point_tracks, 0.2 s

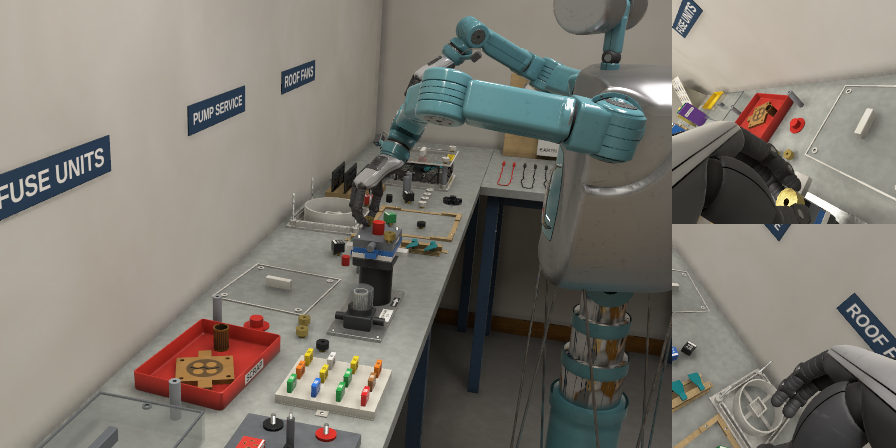R 235 -304 2049, -4 95 32, -100 -4 -2, 36, tips 14 21 124, 24 72 125, 6 73 125. L 67 -14 1693, -4 95 32, 70 -20 69, 14, tips 18 -33 124, 24 -61 125, 5 -63 125. Base. Camera 699, 4 -95 -32
0: (428.8, 60.1, 2.010)
1: (435.8, 107.1, 2.049)
2: (414.3, 106.2, 2.048)
3: (0.014, 0.021, 0.124)
4: (0.024, 0.072, 0.125)
5: (0.006, 0.073, 0.125)
10: (369.1, 162.3, 1.655)
11: (371.5, 214.9, 1.704)
12: (361.0, 218.0, 1.681)
13: (0.018, -0.033, 0.124)
14: (0.024, -0.061, 0.125)
15: (0.005, -0.063, 0.125)
base: (0.000, 0.000, 0.000)

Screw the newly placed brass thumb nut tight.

0: (428.8, 60.0, 2.009)
1: (435.8, 107.0, 2.048)
2: (414.4, 106.1, 2.047)
3: (0.015, 0.021, 0.124)
4: (0.024, 0.073, 0.125)
10: (369.6, 163.1, 1.652)
11: (371.2, 217.0, 1.694)
12: (362.2, 217.6, 1.687)
13: (0.014, -0.053, 0.116)
14: (0.022, -0.053, 0.122)
15: (0.006, -0.052, 0.120)
